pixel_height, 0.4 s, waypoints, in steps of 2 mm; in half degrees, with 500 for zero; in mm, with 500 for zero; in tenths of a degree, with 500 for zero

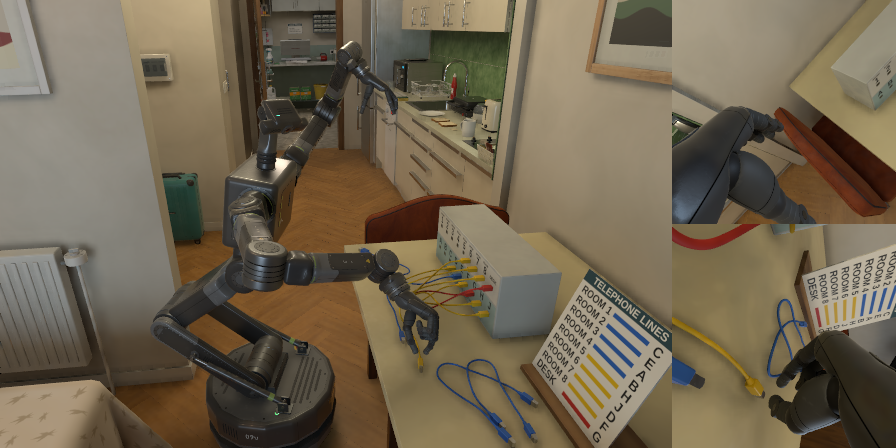R 192 720 879, -9 76 -64, 99 0 -14, 2, tips 16 34 123, 16 59 124, 7 43 73, -10 40 65, -21 39 59. L 148 291 1682, 0 100 0, -99 0 15, 96, tips 15 12 123, 21 -106 124, 4 -106 125, -13 -107 122, -28 -104 102. Base. Camera 1557, -1 40 92, 100 2 0

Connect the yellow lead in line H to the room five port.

R419359402484497502507t499496502i499505502m500500501r500500501l500500501 L377110633500500500500 B500500500
